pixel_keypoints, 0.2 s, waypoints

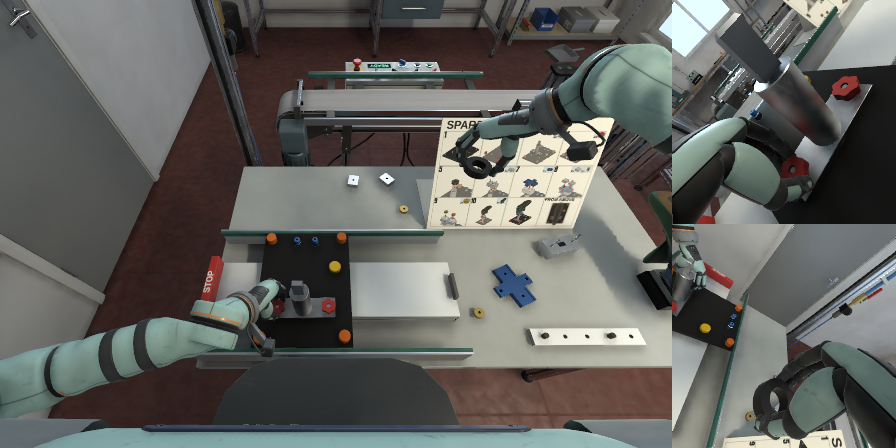R 251 -104 526, 0 57 82, -87 -41 28, 38, tips 13 13 105, 17 63 105, 4 64 105. L -130 176 642, 6 56 83, -31 80 -52, 21, tips 21 -22 104, 20 -57 106, 4 -53 104. Base. Head 0 54. Camera 717, 0 -57 -83

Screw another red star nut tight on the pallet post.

R674320498654418502629406494t499517497i500490498m500494499 L425588498437630504442612492t496491498i499506499m500503499 B500500500
